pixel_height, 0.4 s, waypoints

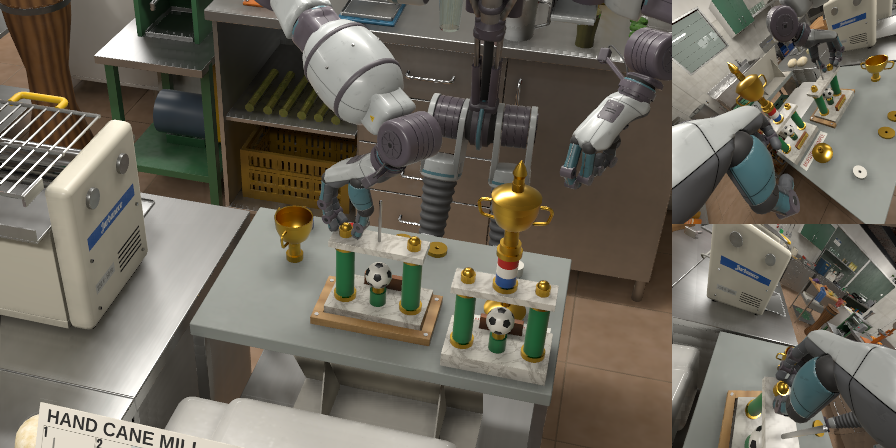R 26 1074 1490, -1 100 0, -73 0 68, 25, tips 21 35 153, 34 81 155, 9 81 155. L 461 989 1510, 1 100 0, 72 -1 69, 29, tips 24 -24 133, 24 -92 135, 9 -54 93. Base. Camera 1273, 0 58 81, 100 0 0

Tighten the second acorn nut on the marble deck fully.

R346223199500424500501t499501500i499501500m500500500 L587180284500500500501t500501500i500500500m500500500 B500500500
